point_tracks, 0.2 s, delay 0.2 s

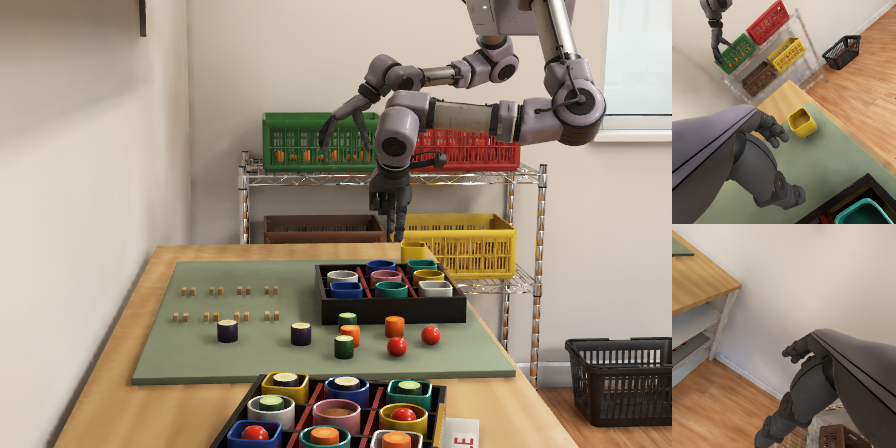R 26 -202 2457, 0 98 20, -100 1 -7, 96, tips 15 -12 123, 26 105 124, 5 106 125, -16 106 122, -40 102 103. L 119 12 1806, -1 98 19, 2 19 -98, 64, tips 15 -7 125, 24 -86 125, 5 -87 125, -11 -40 66, -27 -38 59. Base. Camera 478, 0 -98 -20
0: (345.3, 99.4, 2.433)
1: (367.1, 145.5, 2.461)
2: (322.9, 145.7, 2.453)
3: (0.015, -0.012, 0.123)
4: (0.026, 0.105, 0.124)
5: (0.005, 0.106, 0.125)
6: (-0.016, 0.106, 0.122)
7: (-0.040, 0.102, 0.103)
10: (398.3, 167.4, 1.783)
11: (398.5, 233.9, 1.765)
12: (395.0, 225.1, 1.847)
13: (0.015, -0.007, 0.125)
14: (0.024, -0.086, 0.125)
15: (0.005, -0.087, 0.125)
16: (-0.011, -0.040, 0.066)
17: (-0.027, -0.038, 0.059)
base: (0.000, 0.000, 0.000)

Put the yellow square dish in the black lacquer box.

0: (345.4, 99.4, 2.434)
1: (367.1, 145.5, 2.461)
2: (322.9, 145.7, 2.453)
10: (411.8, 166.1, 1.871)
11: (411.5, 229.4, 1.852)
12: (409.5, 221.3, 1.935)
